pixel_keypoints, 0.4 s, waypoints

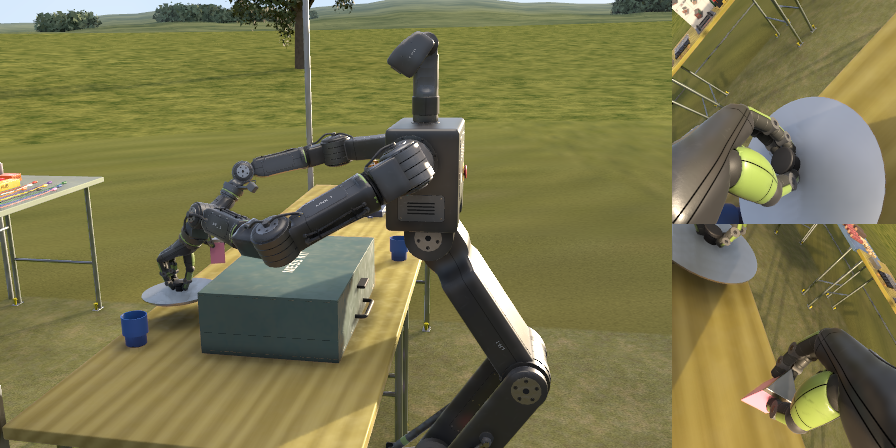R -357 53 2041, 2 97 25, -84 15 -52, 22, tips 15 27 124, 25 64 126, 6 65 125, -10 41 57, -21 41 52. L -404 158 1773, 2 97 24, 89 9 -44, 17, tips 15 -32 124, 24 -64 125, 6 -64 124, -10 -42 57, -22 -42 51. Base. Camera 668, -2 -97 -24

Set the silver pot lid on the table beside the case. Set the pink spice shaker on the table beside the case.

R391424494398482492389484496t502517495i498491497m500492497r499501499l500501499 L341475470348544472342542469t501485495i498510497m500508497r499499499l501501500 B500500500
